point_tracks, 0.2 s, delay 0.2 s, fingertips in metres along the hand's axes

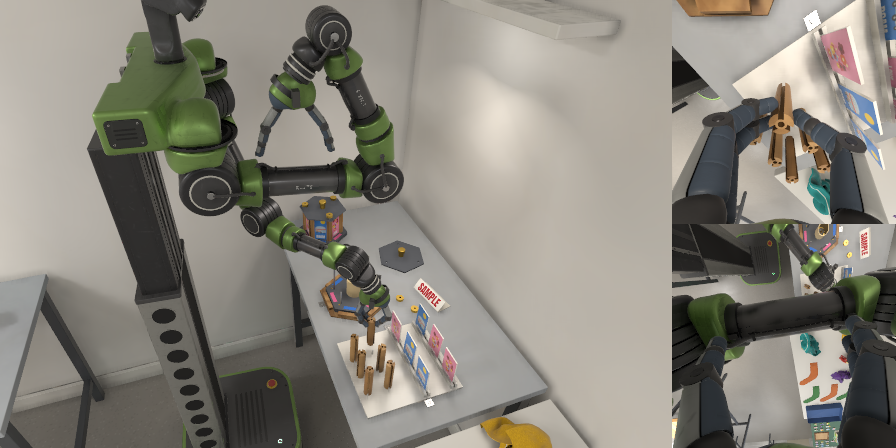R -85 -163 895, -1 80 60, 97 -14 20, 126, tips 0 -75 146, 12 74 147, -12 74 147. L 112 300 1311, -1 80 60, 95 18 -23, 14, tips 0 16 144, 12 -15 146, -12 -16 146. Base. Camera 2020, 1 -80 -60
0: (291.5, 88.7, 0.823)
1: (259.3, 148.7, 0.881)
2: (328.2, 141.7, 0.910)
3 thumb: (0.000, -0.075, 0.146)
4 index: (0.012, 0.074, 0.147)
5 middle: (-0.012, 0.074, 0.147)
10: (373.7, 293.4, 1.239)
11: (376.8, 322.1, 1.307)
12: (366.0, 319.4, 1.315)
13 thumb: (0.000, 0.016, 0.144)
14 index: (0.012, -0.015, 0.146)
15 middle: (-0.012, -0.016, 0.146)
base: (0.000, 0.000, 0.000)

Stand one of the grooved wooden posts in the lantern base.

0: (291.0, 88.3, 0.824)
1: (259.0, 148.4, 0.881)
2: (327.8, 141.3, 0.910)
10: (355.0, 259.7, 1.297)
11: (356.8, 287.6, 1.369)
12: (350.6, 287.8, 1.369)
13 thumb: (0.000, -0.002, 0.136)
14 index: (0.012, -0.001, 0.140)
15 middle: (-0.012, 0.001, 0.139)
